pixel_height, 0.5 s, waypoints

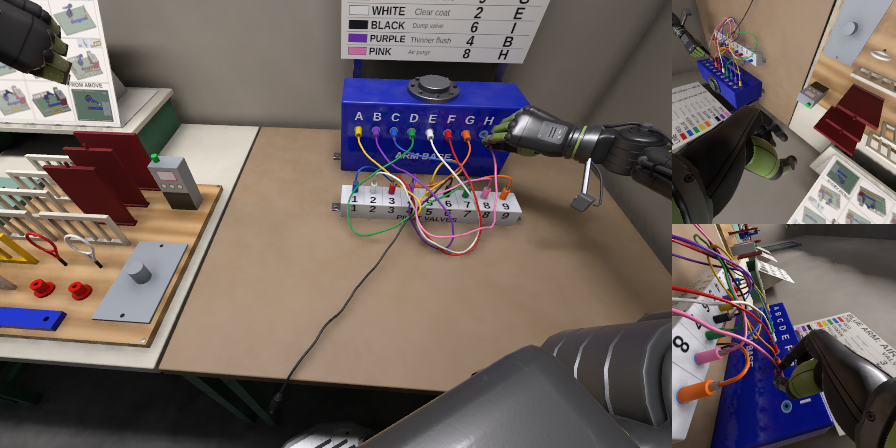R 328 373 553, -29 61 74, -87 -49 6, 2, tips 14 33 125, 16 56 126, 7 45 63, -10 43 56, -22 42 51. L -406 172 438, -37 59 72, -84 -54 2, 14, tips 15 -26 124, 15 -68 126, 6 -43 74, -10 -40 66, -21 -39 60. Base. Head -26 49. Camera 505, 0 75 66, 100 0 0

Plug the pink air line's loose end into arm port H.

R488139131499501500498t502515496i502485494m500500500r500500500l501500500 L041066333500500500499t501501500i500500500m500500500r500500500l500500500 E501500
